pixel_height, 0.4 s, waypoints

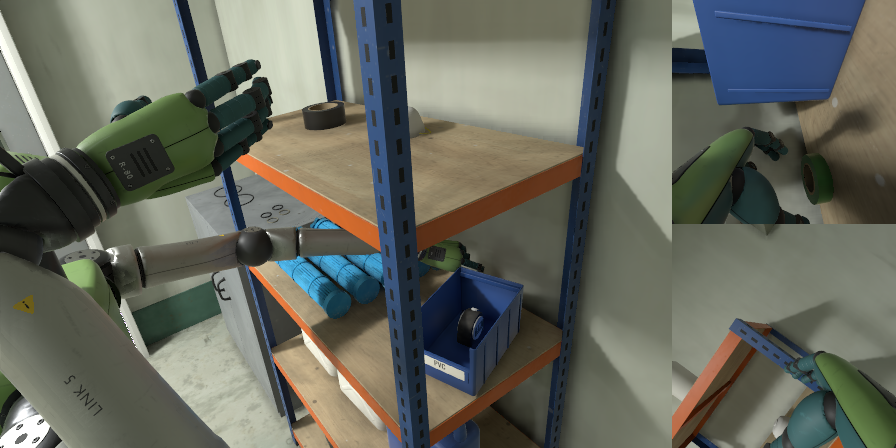R -143 57 437, 6 -14 99, 99 -12 -8, 96, tips 15 -12 123, 21 106 124, 4 106 125, -13 107 122, -28 104 102. L 236 664 979, 52 66 54, -78 11 62, 78, tips 15 -1 125, 24 -93 126, 7 -94 126, -10 -40 66, -21 -39 59. Camera 717, -6 44 89, 99 14 0

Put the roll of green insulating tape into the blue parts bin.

R196089660 L460279022505499501504t500502500i500498499m500498499r500500500l501500500
